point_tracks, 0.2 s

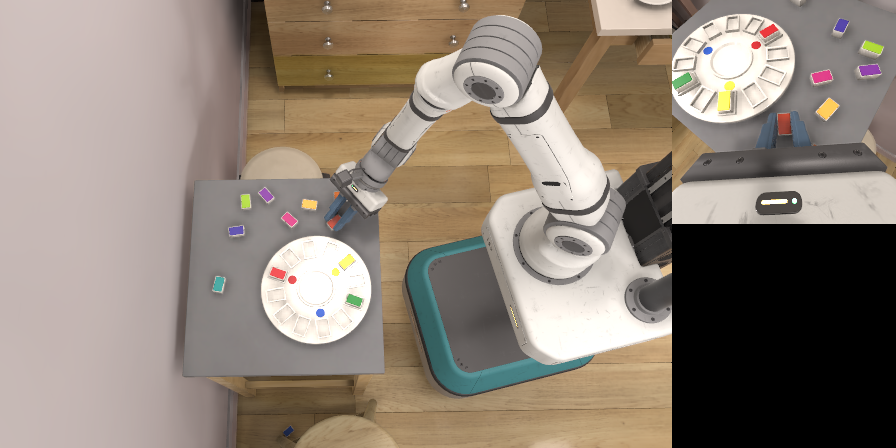R -2 -8 1326, -50 64 58, -64 -73 25, 19. Base. Camera 2072, 0 -33 -95
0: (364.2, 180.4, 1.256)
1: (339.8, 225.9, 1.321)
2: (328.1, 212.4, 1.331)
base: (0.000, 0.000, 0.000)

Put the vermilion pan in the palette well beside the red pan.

0: (364.0, 180.3, 1.245)
1: (338.5, 224.1, 1.313)
2: (328.7, 211.9, 1.322)
